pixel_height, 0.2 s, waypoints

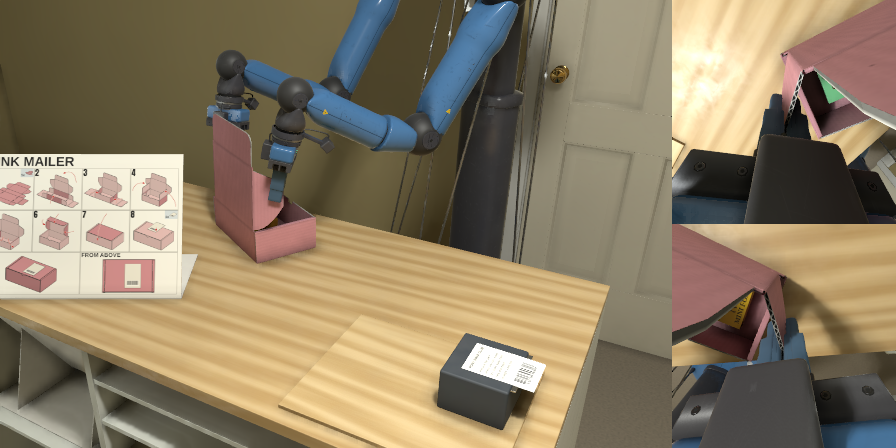R -274 568 1551, -11 98 -18, -92 -2 40, 6. L -128 567 1312, -21 98 -1, 7 3 100, 6. Base. Camera 737, 0 44 90, 100 0 0

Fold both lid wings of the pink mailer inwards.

R233158165494540505494 L277191166499460508494 B500500500
